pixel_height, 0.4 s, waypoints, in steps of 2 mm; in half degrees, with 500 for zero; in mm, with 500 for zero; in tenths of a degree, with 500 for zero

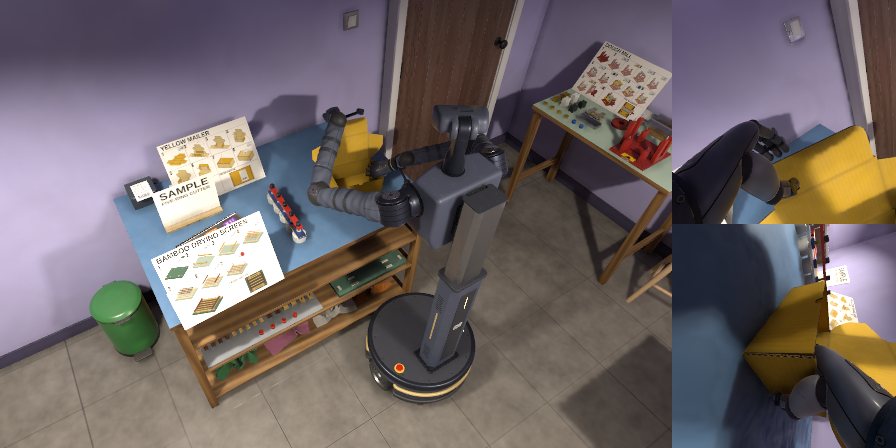R 181 1550 1726, -21 78 59, -94 0 -33, 6, tips 16 35 124, 20 55 124, 4 56 124, -12 55 121, -27 56 109. L 11 1272 1758, 13 91 39, 33 33 -88, 40, tips 15 -19 125, 21 -74 126, 4 -74 126, -13 -75 122, -28 -77 109. Base. Camera 2397, 0 74 67, 100 0 0

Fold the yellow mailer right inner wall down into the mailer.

R373175422502500501494t497512496i500495498m500500500r500496498l500500500 L338127550501500500501t500500500i500500500m500500500l500500500 B500500500
